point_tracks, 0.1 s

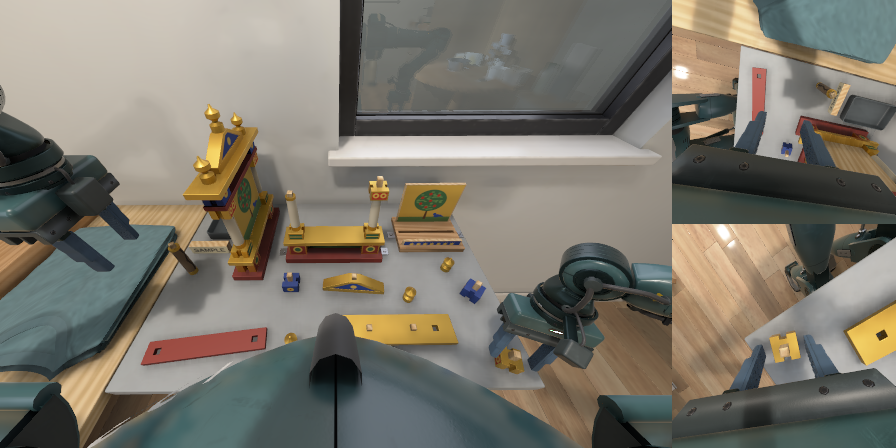R 326 239 408, -9 85 52, -94 -24 24, 54. L -328 35 332, 0 70 71, -1 -71 70, 48. Base. Head 0 46. Camera 492, 0 -70 -72
0: (552.9, 311.9, 0.346)
1: (537.5, 362.3, 0.399)
2: (491.3, 346.8, 0.417)
10: (36.3, 178.0, 0.246)
11: (128.2, 229.4, 0.356)
12: (96.7, 265.9, 0.308)
base: (0.000, 0.000, 0.000)
head: (-0.001, 0.798)

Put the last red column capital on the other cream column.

0: (547.2, 316.0, 0.355)
1: (532.6, 364.3, 0.409)
2: (487.7, 349.0, 0.427)
10: (36.3, 177.8, 0.246)
11: (128.2, 229.3, 0.356)
12: (96.7, 265.7, 0.308)
